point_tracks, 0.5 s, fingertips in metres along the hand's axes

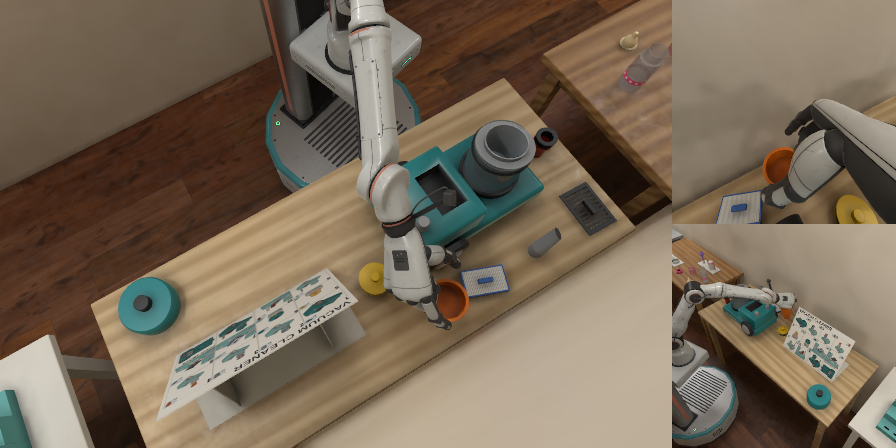R 240 146 964, 65 39 65, -23 92 -32, 76, tips 21 0 177, 21 133 178, 9 61 105, -14 57 94, -30 55 84. Base. Camera 1133, -4 -34 -94
0: (418.5, 274.1, 0.886)
1: (452.0, 270.3, 0.979)
2: (445.1, 314.3, 0.949)
3 thumb: (0.021, 0.000, 0.177)
4 index: (0.021, 0.133, 0.178)
5 middle: (0.009, 0.061, 0.105)
6 ring: (-0.014, 0.057, 0.094)
7 little: (-0.030, 0.055, 0.084)
base: (0.000, 0.000, 0.000)

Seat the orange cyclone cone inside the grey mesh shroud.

0: (416.1, 279.1, 0.903)
1: (449.9, 275.5, 0.996)
2: (442.5, 318.7, 0.966)
3 thumb: (0.021, 0.000, 0.176)
7 little: (-0.030, 0.055, 0.083)
